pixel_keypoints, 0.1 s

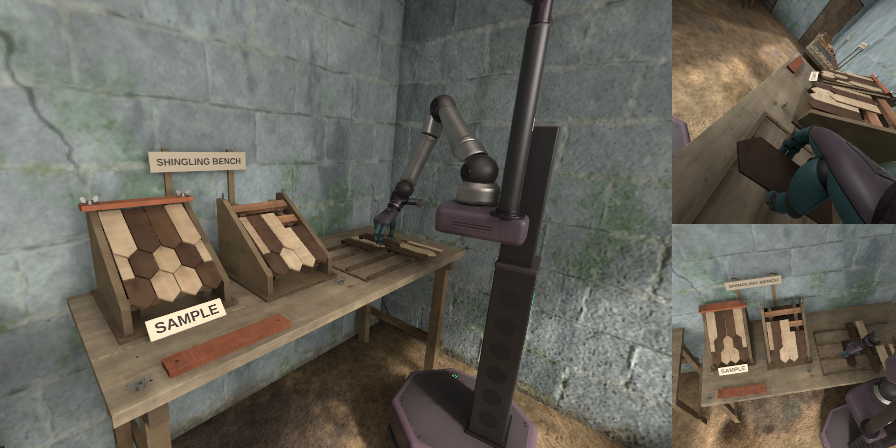R 203 68 1354, -9 95 30, -71 15 -69, 53, tips 15 13 124, 24 81 125, 7 81 125, -10 42 56, -22 42 51. Base. Camera 1264, 4 -97 -25

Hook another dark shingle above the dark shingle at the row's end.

R542474472540514474532516480t501517497i499491499m500491498r500500500l500500500
